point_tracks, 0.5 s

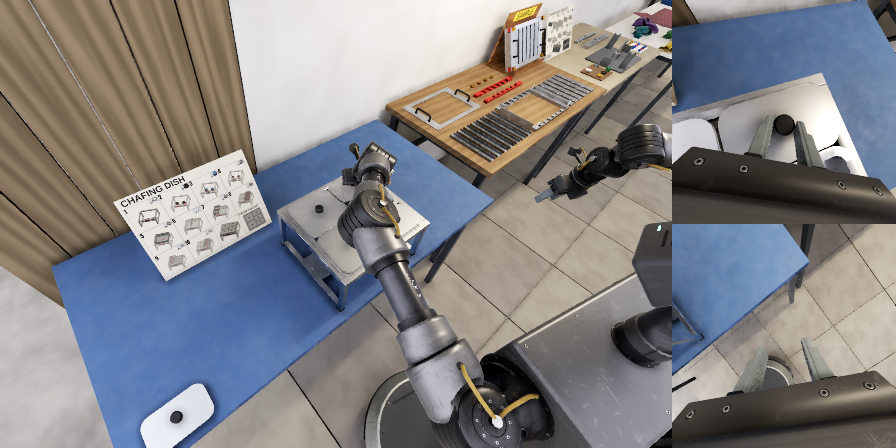R 675 -86 1004, -15 36 92, 96 -16 22, 48. L 62 -149 1102, -15 5 99, 98 -8 15, 29. Base. Camera 987, 7 -62 -78
0: (578.0, 177.9, 0.893)
1: (537.0, 197.8, 0.997)
2: (554.3, 194.7, 1.011)
10: (360.5, 173.5, 0.983)
11: (359.5, 180.2, 1.105)
12: (345.8, 181.1, 1.098)
base: (0.000, 0.000, 0.000)

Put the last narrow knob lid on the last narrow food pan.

0: (578.0, 177.9, 0.894)
1: (537.0, 197.8, 0.997)
2: (554.3, 194.7, 1.012)
10: (360.9, 172.0, 0.978)
11: (362.4, 178.7, 1.101)
12: (343.5, 179.9, 1.091)
